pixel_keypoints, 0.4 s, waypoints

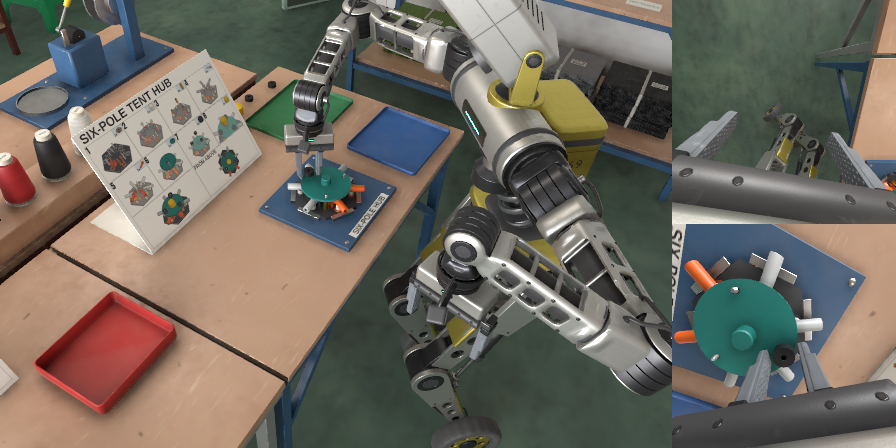R -66 -132 1418, -4 70 71, -99 7 -12, 34. L 168 160 912, -4 70 71, -73 -50 46, 110. Base. Camera 997, 4 -70 -71

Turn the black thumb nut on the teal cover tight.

R472357501477409510467427490 L621579500 B500500500
